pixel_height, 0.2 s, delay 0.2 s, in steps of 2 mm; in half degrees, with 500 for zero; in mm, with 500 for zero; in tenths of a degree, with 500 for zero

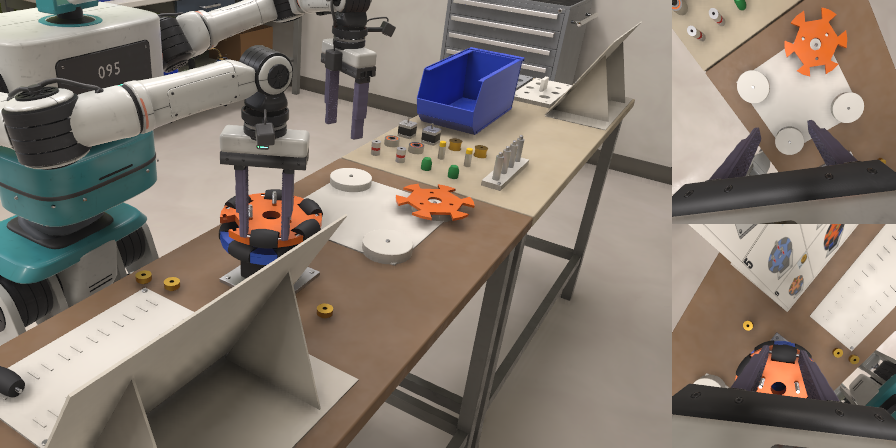R -85 515 909, 0 100 0, -100 0 6, 55. L 43 468 1284, 0 100 0, 55 0 -84, 87. Base. Camera 1520, 3 48 88, 100 -6 0

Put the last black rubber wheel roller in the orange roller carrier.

R263222508500500500500 L343124526 B500500500
